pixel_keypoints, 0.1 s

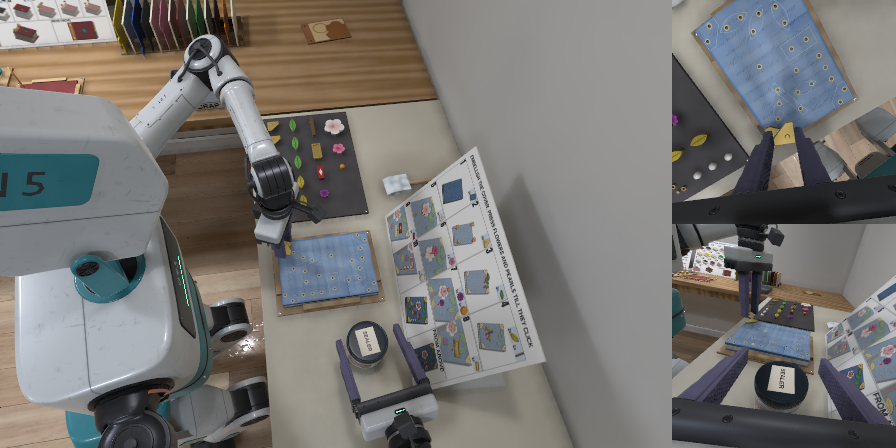R 64 222 800, -27 -65 71, 96 -22 16, 105. L -118 47 929, -4 49 87, -25 84 -48, 31. Base. Camera 898, 3 -49 -87

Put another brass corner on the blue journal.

R555759500501684500562658500 L444526467448578472450550470
